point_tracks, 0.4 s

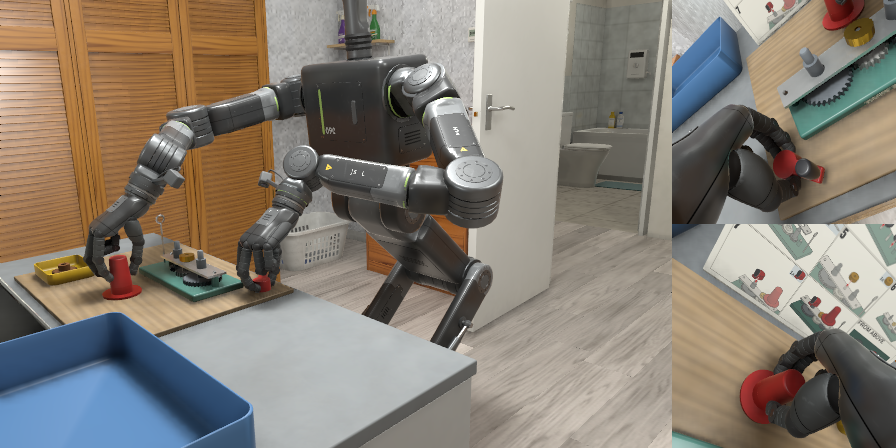R -393 86 991, 3 97 24, -79 17 -59, 27, tips 15 26 124, 23 68 125, 5 68 125, -10 40 63, -21 39 56. L -135 105 996, 3 97 24, 71 -19 68, 23, tips 15 -28 124, 24 -66 125, 6 -66 125, -10 -40 63, -21 -39 57. Base. Camera 361, -3 -97 -24
0: (110.7, 205.5, 0.962)
1: (132.0, 267.3, 1.004)
2: (105.5, 273.0, 0.977)
3: (0.015, 0.026, 0.124)
4: (0.023, 0.068, 0.125)
5: (0.005, 0.068, 0.125)
6: (-0.010, 0.040, 0.063)
7: (-0.021, 0.039, 0.056)
10: (256.8, 216.6, 0.967)
11: (270.2, 277.4, 1.011)
12: (251.5, 283.6, 0.981)
13: (0.015, -0.028, 0.124)
14: (0.024, -0.066, 0.125)
15: (0.006, -0.066, 0.125)
16: (-0.010, -0.040, 0.063)
17: (-0.021, -0.039, 0.057)
base: (0.000, 0.000, 0.000)

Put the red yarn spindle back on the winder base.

0: (115.6, 166.1, 0.958)
1: (132.2, 230.3, 0.999)
2: (115.1, 233.9, 0.976)
3: (0.017, 0.050, 0.116)
4: (0.022, 0.055, 0.122)
5: (0.006, 0.056, 0.121)
6: (-0.010, 0.040, 0.059)
7: (-0.021, 0.040, 0.053)
10: (254.8, 187.8, 0.955)
11: (265.2, 251.6, 0.994)
12: (252.7, 255.1, 0.974)
13: (0.018, -0.058, 0.112)
14: (0.021, -0.049, 0.120)
15: (0.005, -0.052, 0.119)
16: (-0.010, -0.040, 0.059)
17: (-0.021, -0.040, 0.054)
